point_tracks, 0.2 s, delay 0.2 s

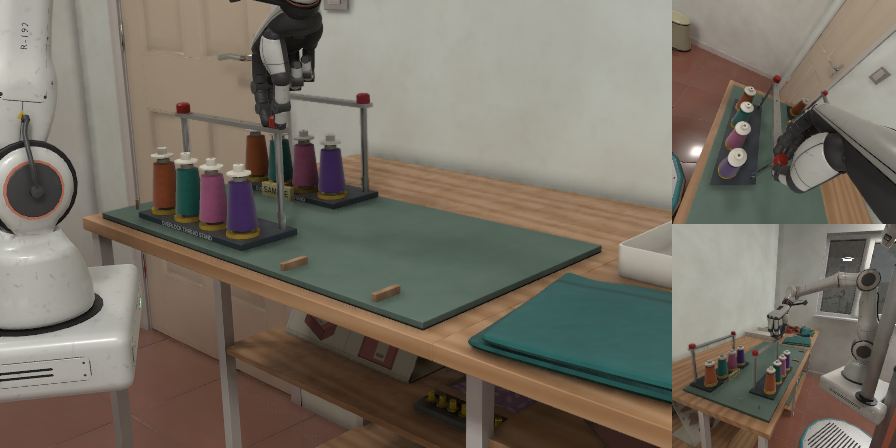R -100 -181 1507, 2 97 26, -33 -24 91, 16, tips 21 47 176, 34 82 178, 9 86 178, -14 57 88, -30 57 79. Base. Camera 466, -3 -96 -28
0: (272.6, 41.4, 1.476)
1: (278.2, 116.1, 1.491)
2: (272.3, 113.3, 1.523)
3: (0.021, 0.047, 0.176)
4: (0.034, 0.082, 0.178)
5: (0.009, 0.086, 0.178)
6: (-0.014, 0.057, 0.088)
7: (-0.030, 0.057, 0.079)
base: (0.000, 0.000, 0.000)

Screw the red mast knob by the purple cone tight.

0: (271.8, 40.6, 1.474)
1: (273.7, 114.8, 1.498)
2: (277.0, 112.8, 1.517)
3: (0.024, 0.061, 0.172)
4: (0.032, 0.078, 0.176)
5: (0.009, 0.079, 0.175)
6: (-0.014, 0.059, 0.081)
7: (-0.030, 0.059, 0.074)
base: (0.000, 0.000, -0.001)
